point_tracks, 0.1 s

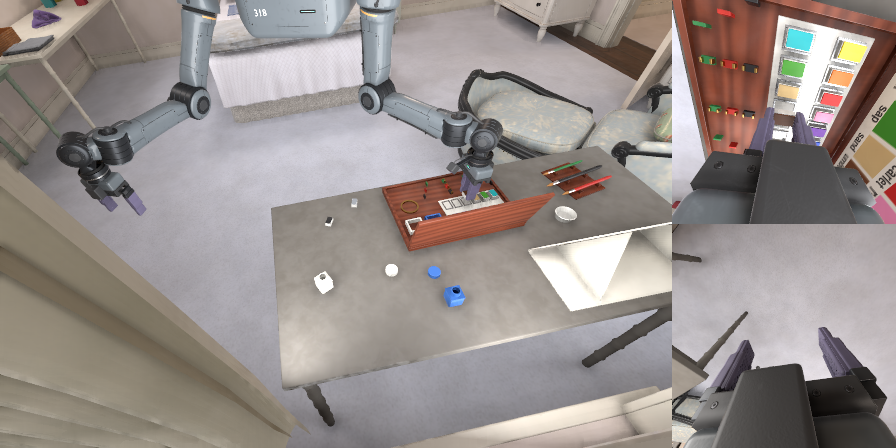R -624 -49 938, 9 65 75, -97 -12 22, 94. L 418 -101 1000, 8 65 75, 20 73 -65, 29. Base. Camera 789, -9 -65 -75
0: (98.5, 175.9, 0.847)
1: (141.0, 208.8, 0.926)
2: (109.3, 204.6, 0.950)
10: (476.7, 160.8, 0.910)
11: (470.7, 196.3, 0.984)
12: (463.4, 186.0, 1.016)
base: (0.000, 0.000, 0.000)

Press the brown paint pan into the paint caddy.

0: (98.4, 175.8, 0.847)
1: (140.8, 208.8, 0.926)
2: (109.1, 204.6, 0.950)
10: (476.2, 163.4, 0.917)
11: (469.7, 197.3, 0.995)
12: (464.0, 189.1, 1.021)
